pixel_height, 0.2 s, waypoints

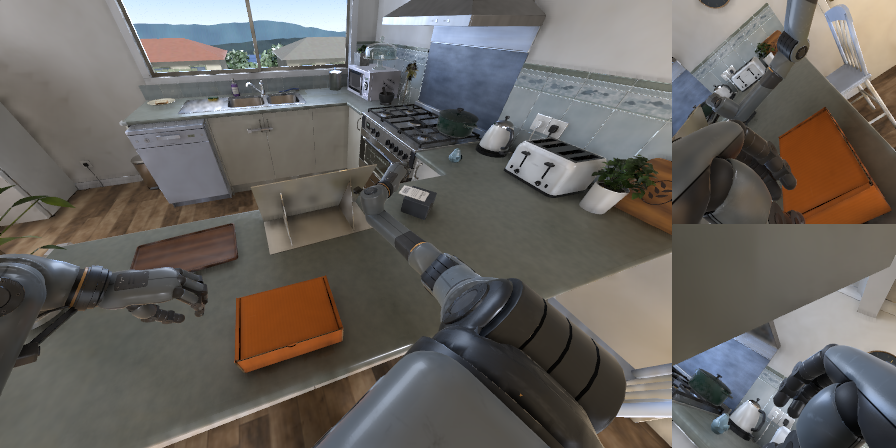R 249 449 772, 55 54 63, 35 -84 41, 35, tips 17 21 124, 26 73 125, 6 73 125, -13 40 67. L -291 423 210, 15 99 8, -88 17 -44, 20, tips 17 -28 124, 25 -65 125, 6 -65 124, -14 -66 121. Base. Head -38 42. Camera 630, 0 67 74, 100 0 0

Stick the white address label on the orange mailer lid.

R398180161500500500501t500500500i500500500m500500500r500500500 L191317186500500500501t500499500i500500500m500501500r500500500 B500500500 E501500
